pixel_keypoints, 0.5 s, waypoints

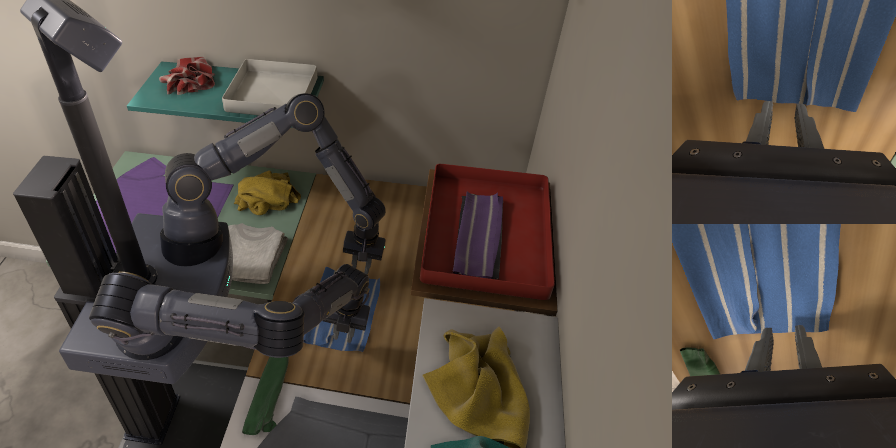R 19 293 1641, -7 70 71, 97 20 -10, 25. L 72 127 1810, -7 70 71, -97 -21 10, 26. Base. Camera 2154, -2 -71 -70

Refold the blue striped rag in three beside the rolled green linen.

R522623493512663494533667491 L538524489528565490546569487 B500500500
